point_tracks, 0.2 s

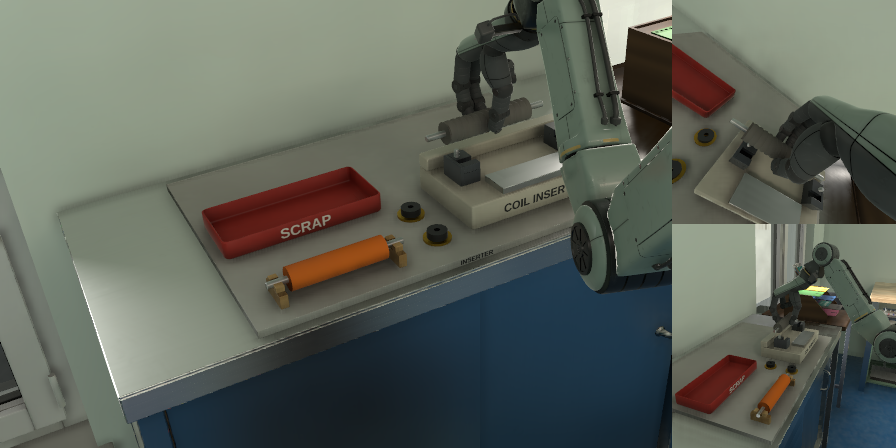R 218 -158 1186, 9 84 53, -42 -45 79, 28, tips 19 33 148, 31 79 150, 8 80 150, -13 50 70. Camera 644, -9 -85 -52
0: (484.7, 34.6, 1.123)
1: (493.9, 120.0, 1.168)
2: (475.3, 108.8, 1.205)
3: (0.019, 0.033, 0.148)
4: (0.031, 0.079, 0.150)
5: (0.008, 0.080, 0.150)
6: (-0.013, 0.050, 0.070)

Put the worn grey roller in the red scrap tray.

0: (448.1, 39.1, 1.117)
1: (455.9, 122.9, 1.167)
2: (443.7, 115.0, 1.193)
3: (0.022, 0.058, 0.141)
4: (0.029, 0.066, 0.146)
5: (0.007, 0.068, 0.145)
6: (-0.013, 0.051, 0.068)
